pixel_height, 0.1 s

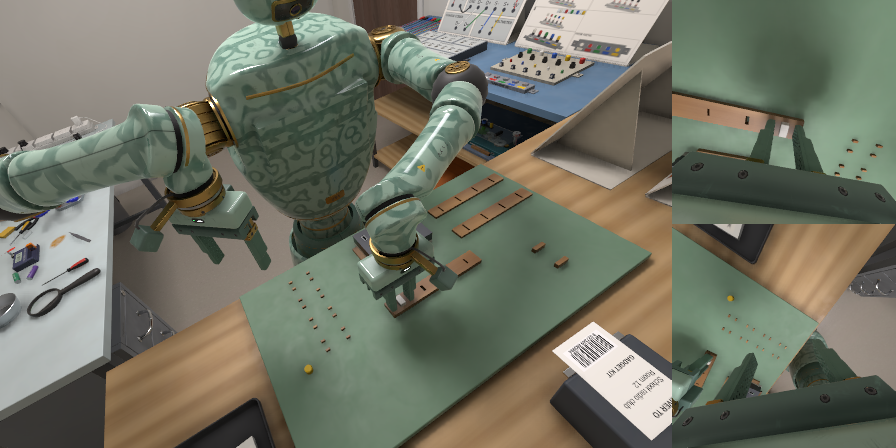R -227 352 326, -1 100 0, -96 -1 28, 78. L 14 494 312, 0 100 0, -88 0 -48, 26. Base. Camera 533, -14 68 72, 98 20 0

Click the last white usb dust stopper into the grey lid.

R238257181 L399297039500500500474 B500500500
